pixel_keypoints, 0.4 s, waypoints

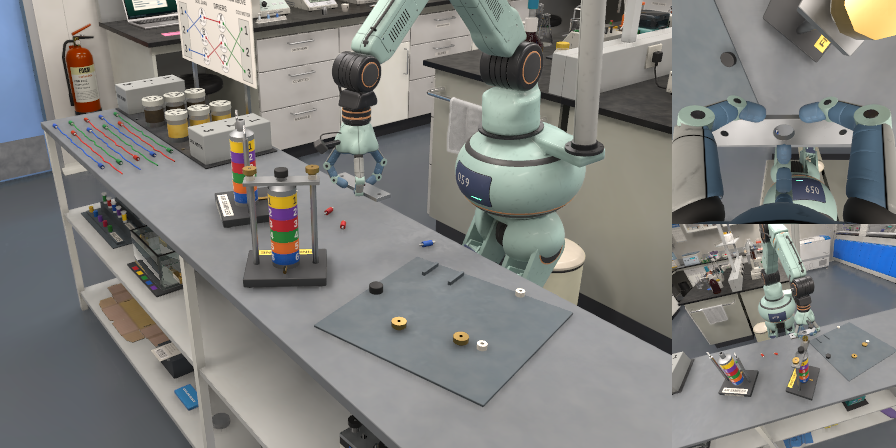R 43 -73 1514, 1 90 43, -9 -43 90, 44, tips 0 -29 133, 24 12 132, -30 17 133. Base. Camera 783, -2 -90 -44

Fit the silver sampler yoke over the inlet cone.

R477305543478389547478378537t500504498i492502498m512493495 B500500500
